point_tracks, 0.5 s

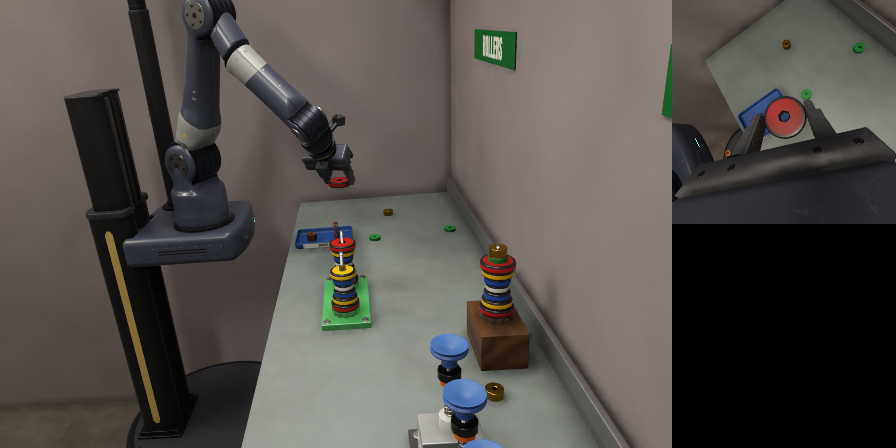R 8 -115 1351, 30 47 83, 93 6 -37, 57. Base. Camera 580, -9 -93 -36
0: (323.0, 150.4, 1.252)
1: (324.2, 177.6, 1.366)
2: (352.2, 178.3, 1.337)
base: (0.000, 0.000, 0.000)

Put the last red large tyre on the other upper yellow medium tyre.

0: (318.8, 160.2, 1.133)
1: (324.2, 189.2, 1.245)
2: (351.1, 190.7, 1.215)
